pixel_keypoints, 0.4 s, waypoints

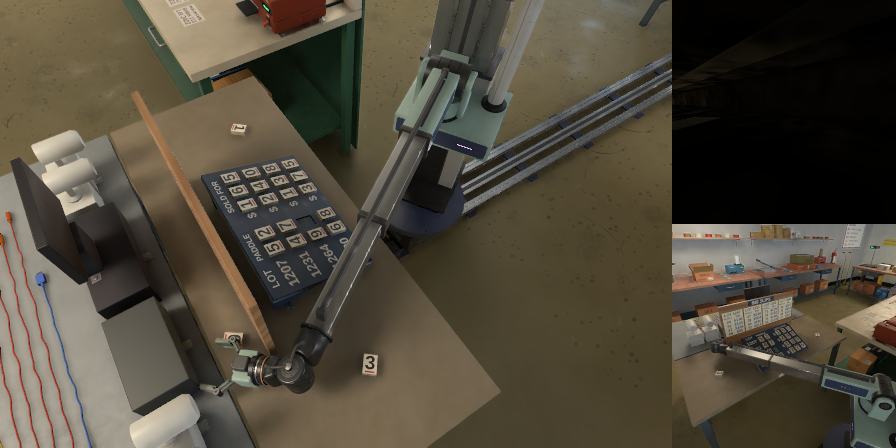R -301 335 1057, -93 2 36, -19 83 -52, 96. Base. Camera 1100, 0 -53 -85

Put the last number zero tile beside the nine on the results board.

R422719498386677498371750498 B500500500
